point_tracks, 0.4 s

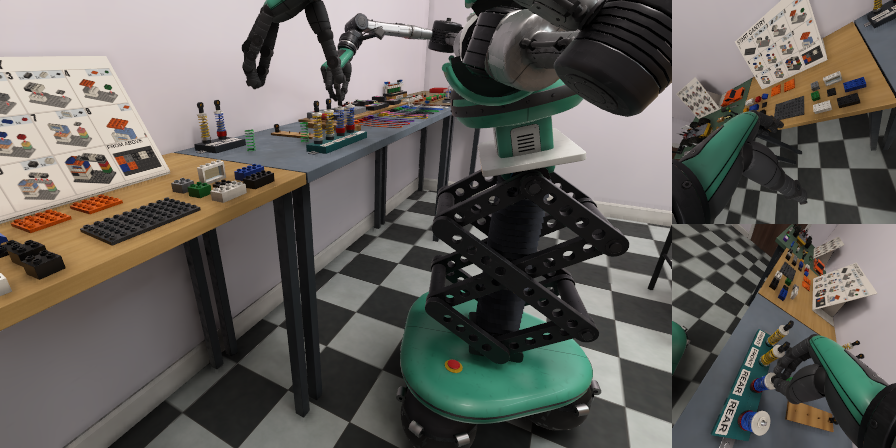R 12 -390 1116, 3 91 41, -64 33 -69, 4, tips 16 37 124, 24 55 125, 6 56 125, -10 43 56, -22 42 51. L -54 -211 522, 4 91 42, 99 1 -12, 96, tips 15 12 123, 21 -106 124, 4 -106 125, -13 -107 122, -28 -104 102. Base. Camera 1042, -3 -91 -41
0: (337.9, 52.1, 1.066)
1: (341.3, 95.1, 1.124)
2: (336.4, 95.8, 1.108)
3: (0.016, 0.037, 0.124)
4: (0.024, 0.055, 0.125)
5: (0.006, 0.056, 0.125)
6: (-0.010, 0.043, 0.056)
7: (-0.022, 0.042, 0.051)
10: (289.0, -24.4, 0.472)
11: (337.4, 73.9, 0.515)
12: (257.8, 77.2, 0.528)
13: (0.015, 0.012, 0.123)
14: (0.021, -0.106, 0.124)
15: (0.004, -0.106, 0.125)
16: (-0.013, -0.107, 0.122)
17: (-0.028, -0.104, 0.102)
base: (0.000, 0.000, 0.000)

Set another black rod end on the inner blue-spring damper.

0: (337.6, 52.4, 1.067)
1: (341.8, 95.5, 1.116)
2: (335.3, 95.8, 1.114)
3: (0.018, 0.048, 0.120)
4: (0.023, 0.050, 0.123)
5: (0.005, 0.052, 0.123)
10: (288.6, -23.6, 0.472)
11: (337.0, 74.4, 0.515)
12: (257.5, 77.8, 0.529)
